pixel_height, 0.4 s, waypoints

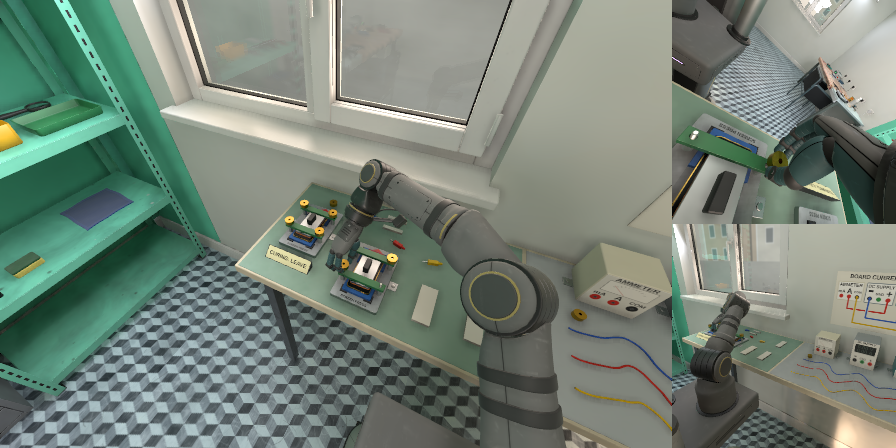R 19 519 377, 0 100 0, -73 0 -68, 19, tips 13 22 104, 18 53 106, 4 54 105. Base. Head 26 45. Camera 592, 0 71 70, 100 0 0

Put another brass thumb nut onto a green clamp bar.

R343266066500500500486t501513496i499492498m500495498 E499500
